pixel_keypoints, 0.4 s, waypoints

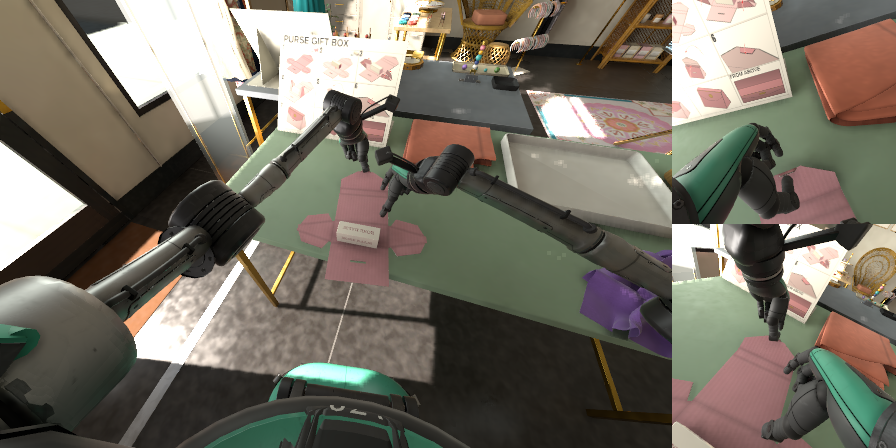R 123 -67 572, -29 54 79, 13 -79 59, 53, tips 15 -1 125, 16 89 125, 6 44 74, -10 40 66, -21 39 60. L 89 -165 656, 29 74 60, -5 64 -77, 18, tips 17 -24 106, 17 -69 108, 6 -44 75, -10 -40 66, -21 -39 59. Base. Camera 1269, -2 -61 -80

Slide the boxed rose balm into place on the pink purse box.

R557416420535486441537458434t500508500i500497500m499500500r499500500l501500500 L519352487524418502523411492t500499500i500500500m500500500l501500500 B500500500
